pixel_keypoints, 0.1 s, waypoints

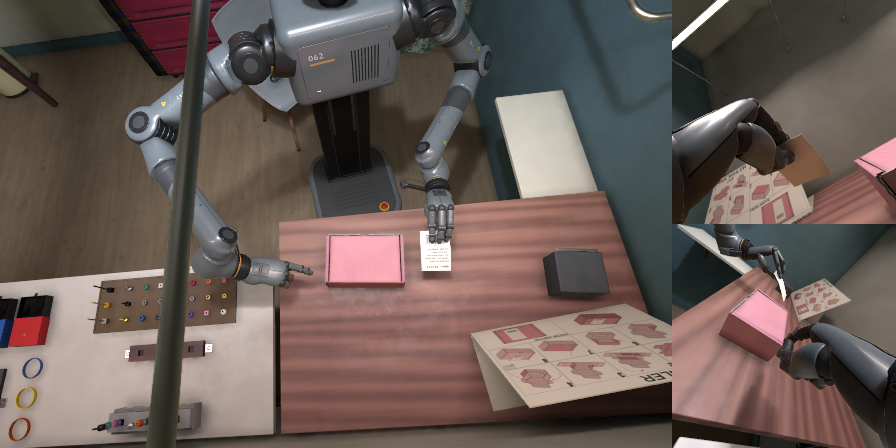R -132 140 979, 30 35 89, 94 3 -33, 0, tips 35 78 95, 29 110 121, 6 40 65, -13 38 59. L 257 36 936, 0 100 -1, 10 1 100, 0, tips 17 -35 123, 23 -47 124, 6 -50 124, -13 -48 120. Base. Camera 1858, -10 -34 -94

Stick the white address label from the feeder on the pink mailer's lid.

R431559500448574500454575500t500500500i500501500m500500500r500500500 L568454505567521507568522508t501492498i499506497m500503499r500500500 B500500499
